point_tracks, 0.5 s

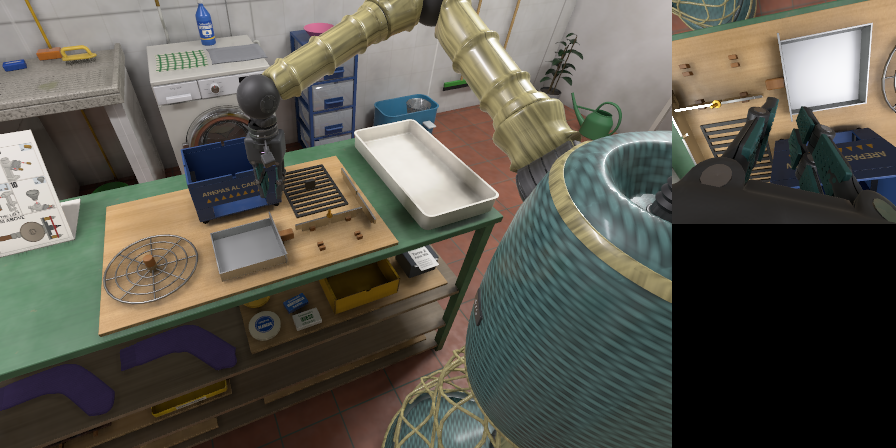R -159 -93 912, 0 72 69, -100 -5 5, 26. Base. Camera 748, 1 -72 -69
0: (264.7, 143.3, 0.829)
1: (280.2, 186.0, 0.911)
2: (261.8, 185.2, 0.913)
base: (0.000, 0.000, 0.000)

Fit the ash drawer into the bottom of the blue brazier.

0: (266.5, 167.7, 0.880)
1: (280.6, 203.7, 0.969)
2: (263.3, 207.7, 0.957)
